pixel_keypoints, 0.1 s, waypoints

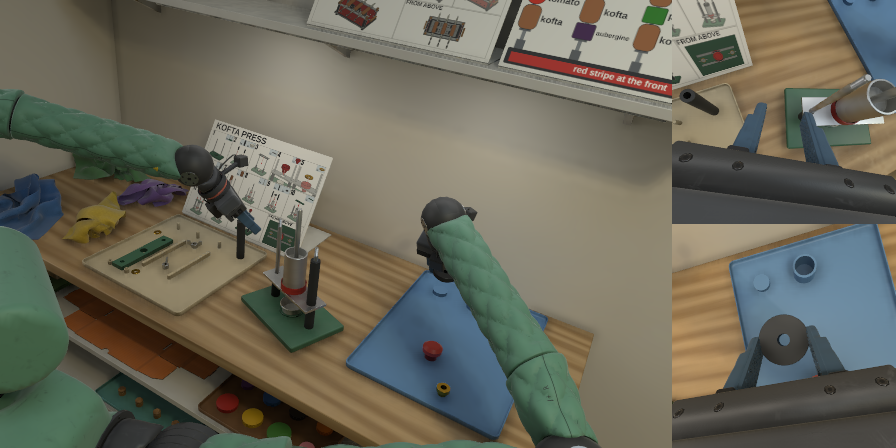R 248 108 1257, 18 57 81, 84 33 -42, 51. L -198 -2 1306, 50 58 64, 43 48 -77, 41. Base. Camera 843, 11 -87 -48

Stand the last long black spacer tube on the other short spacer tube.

R594516492584553491609570490 L380447521415502521407485520 B500500500
